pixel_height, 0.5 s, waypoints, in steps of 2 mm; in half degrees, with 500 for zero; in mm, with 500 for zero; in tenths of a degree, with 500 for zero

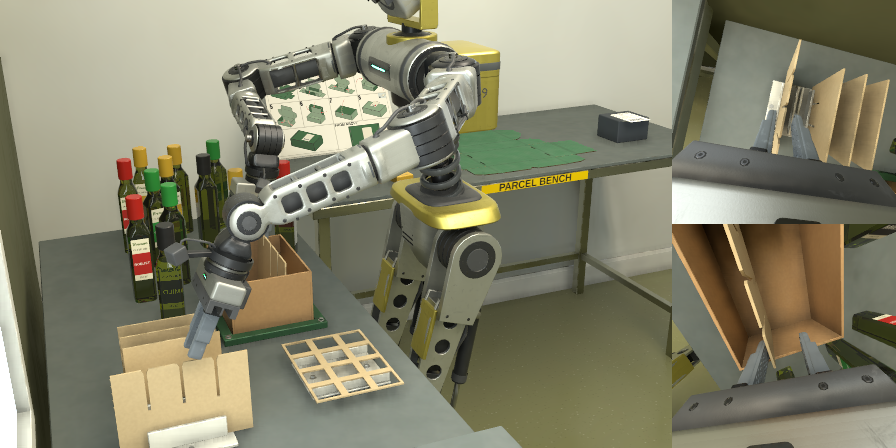R -192 635 1620, -19 98 -7, -92 -21 -33, 42. L -226 597 1091, -41 90 -17, -34 2 94, 22. Base. Camera 1522, -1 35 94, 100 3 0

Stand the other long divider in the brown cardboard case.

R251236444500500500500 L197370441499500500500 B500500500
